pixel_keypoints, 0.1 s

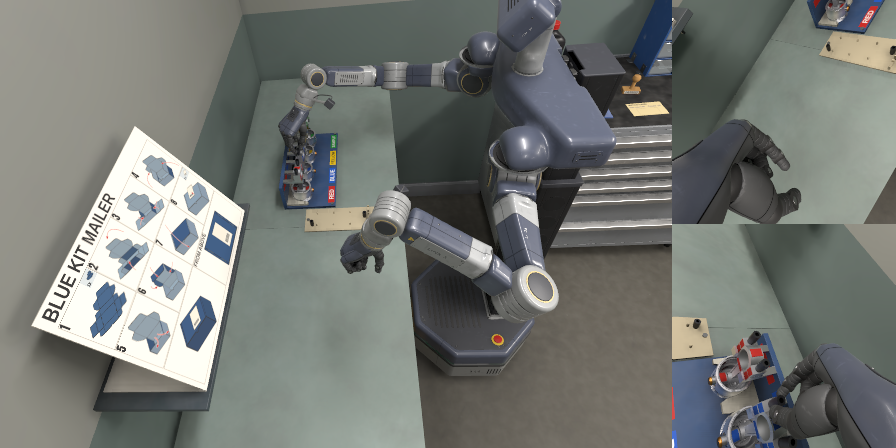R -127 -251 1415, 7 64 77, -73 56 -40, 1, tips 15 36 125, 16 60 125, 7 44 67, -10 42 59, -21 40 53. L 79 100 993, 32 69 65, 84 11 -53, 12, tips 15 -27 124, 15 -65 125, 7 -43 74, -10 -40 66, -22 -39 60. Base. Camera 1074, -9 -63 -77

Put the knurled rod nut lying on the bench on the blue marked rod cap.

R456342500463385499460388501t500505498i501495499m500500501r500500501l501500501 L518511500538564502528561498t500500500i499500500m500500500r500500500l500500500 B500500500
